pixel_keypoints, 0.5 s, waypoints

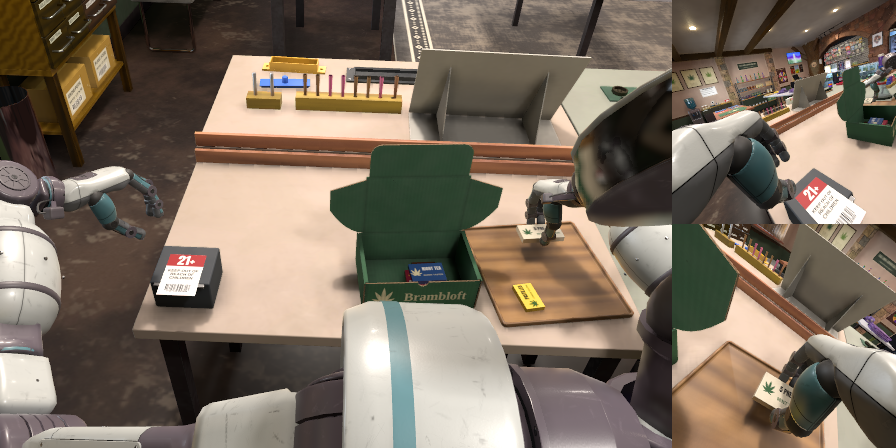R 467 10 1304, -1 75 66, -9 -66 75, 43, tips 21 25 153, 30 88 155, 6 89 154. L -367 -7 1094, 43 59 68, -42 80 -43, 32, tips 21 -32 153, 30 -84 155, 6 -84 154. Base. Camera 1686, 3 -76 -65

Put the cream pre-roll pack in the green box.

R698462378689530408672507391t501511498i500493499m500496499 L265433499t500501500i500500499m500500500 B500500500
